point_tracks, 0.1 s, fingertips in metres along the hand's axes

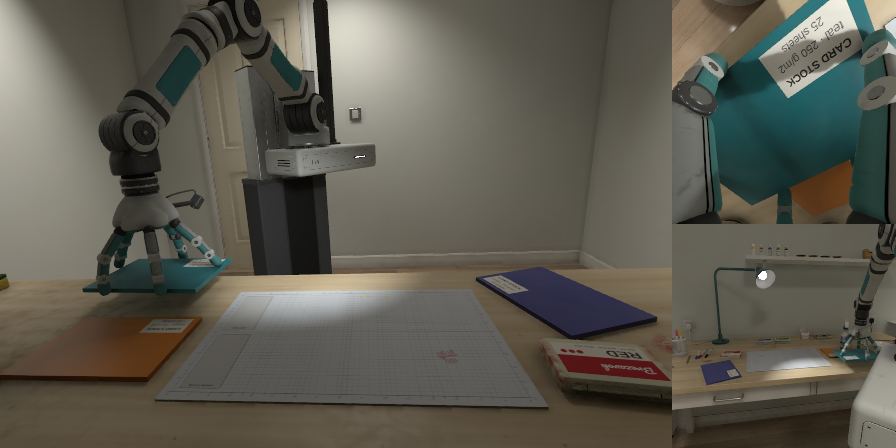R -336 90 645, 6 97 24, -11 25 -96, 158, tips 0 -90 146, 103 -34 138, 51 71 147, -50 70 146, -103 -34 137. Camera 285, -6 -97 -25
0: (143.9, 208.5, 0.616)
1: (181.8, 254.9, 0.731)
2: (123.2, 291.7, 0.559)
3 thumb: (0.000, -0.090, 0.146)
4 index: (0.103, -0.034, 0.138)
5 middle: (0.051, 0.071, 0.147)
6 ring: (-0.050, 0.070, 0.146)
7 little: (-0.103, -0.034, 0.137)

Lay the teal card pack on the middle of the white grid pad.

0: (160.1, 204.8, 0.595)
1: (194.9, 254.2, 0.704)
2: (143.3, 289.1, 0.545)
3 thumb: (0.000, -0.085, 0.148)
4 index: (0.103, -0.034, 0.137)
5 middle: (0.050, 0.068, 0.148)
6 ring: (-0.047, 0.064, 0.147)
